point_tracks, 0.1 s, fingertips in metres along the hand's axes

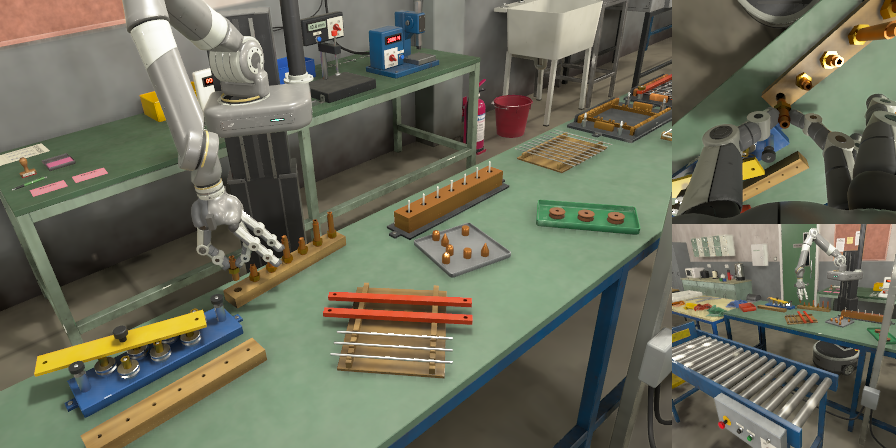R -243 84 1276, 16 85 49, 99 -14 -8, 9, tips 0 -17 175, 30 109 169, 0 14 177, -30 108 170. Base. Camera 801, -9 -86 -50
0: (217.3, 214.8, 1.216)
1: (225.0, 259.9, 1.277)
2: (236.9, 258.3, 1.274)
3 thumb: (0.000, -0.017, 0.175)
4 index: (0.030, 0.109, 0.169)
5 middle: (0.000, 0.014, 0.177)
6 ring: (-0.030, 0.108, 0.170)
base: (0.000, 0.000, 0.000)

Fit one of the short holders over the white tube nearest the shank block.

0: (226.5, 200.5, 1.213)
1: (235.7, 246.1, 1.274)
2: (244.0, 245.0, 1.272)
3 thumb: (0.000, 0.006, 0.164)
4 index: (0.030, 0.104, 0.172)
5 middle: (0.000, -0.023, 0.156)
